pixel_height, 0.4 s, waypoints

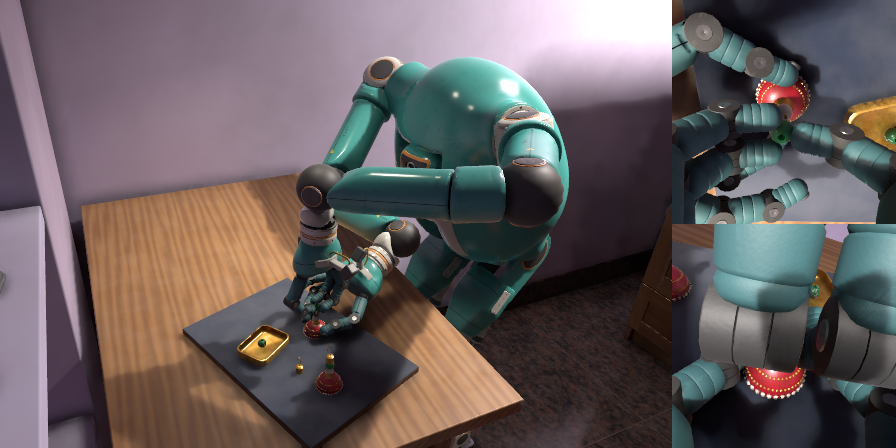R -11 626 770, -68 33 -66, -73 -22 64, 47, tips 0 -27 146, 12 57 146, -12 19 147. L -13 604 767, -1 100 0, -73 -1 -68, 4, tips 0 12 130, 12 -9 131, -12 -8 130. Base. Camera 663, 2 49 87, 100 -4 0

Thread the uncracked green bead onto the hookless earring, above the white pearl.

R315318037500500500497t500501499i500500500m500497499 L314313051500500500497t500498500i500502499m500500500
